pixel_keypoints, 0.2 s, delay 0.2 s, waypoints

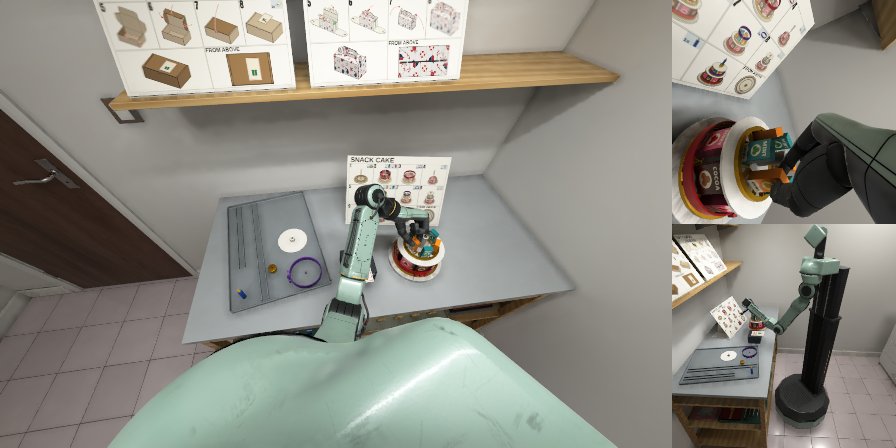R 275 56 778, 35 85 40, 86 -46 23, 2, tips 19 42 148, 21 72 150, 9 54 76, -13 51 68. Base. Head -43 52. Camera 1611, 0 -62 -79

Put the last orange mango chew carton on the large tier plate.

R569481511575526513578524510t501509497i501491497m500499500r500499500 B500500499
